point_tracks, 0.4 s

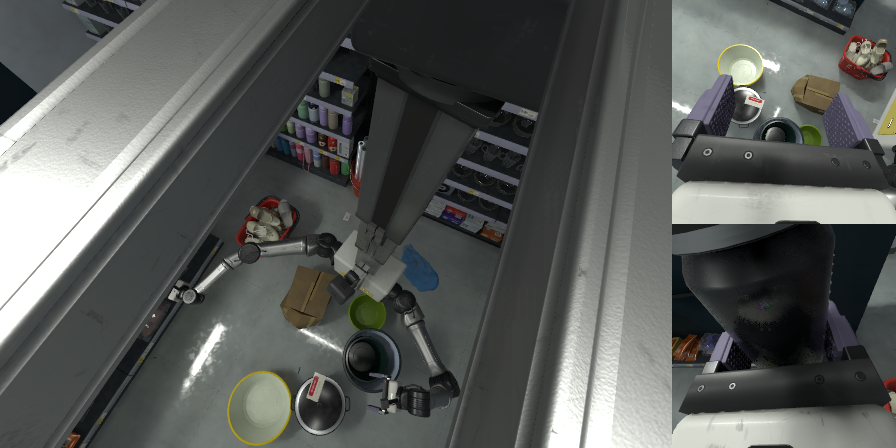R -829 294 1393, -93 -28 22, 35 -87 36, 70. L 135 612 1058, -83 10 55, 16 -90 41, 94. Base. Camera 2518, 0 -38 -92
0: (183.7, 292.2, 1.366)
1: (158.1, 292.7, 1.377)
2: (168.6, 275.1, 1.409)
10: (403.1, 397.4, 0.992)
11: (373.4, 372.6, 1.081)
12: (370.0, 407.8, 1.035)
base: (0.000, 0.000, 0.000)

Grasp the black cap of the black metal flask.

0: (187.2, 293.3, 1.399)
1: (162.7, 292.9, 1.411)
2: (171.8, 277.5, 1.440)
10: (400.9, 395.6, 1.026)
11: (372.3, 371.6, 1.115)
12: (369.0, 405.7, 1.069)
